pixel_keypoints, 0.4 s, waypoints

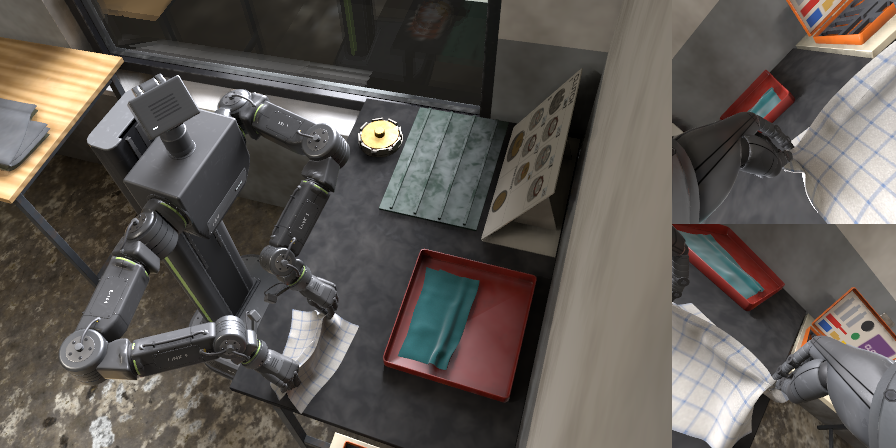R -105 348 1396, 14 56 81, 92 24 -32, 0, tips 11 39 102, 19 44 106, 1 45 105, -10 39 103, -24 40 92. L -26 217 1515, 14 57 81, -91 -24 33, 0, tips 14 -43 101, 21 -50 105, 3 -40 105, -11 -39 102, -23 -40 92. Base. Camera 1422, -14 -56 -81

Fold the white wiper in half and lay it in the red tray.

R442695500450724500457728500t508532477i496476487m504488494r500500500l500500500 L479576486483611487491614487t505473479i495520490m501513492r500501500l500500500 B500500500
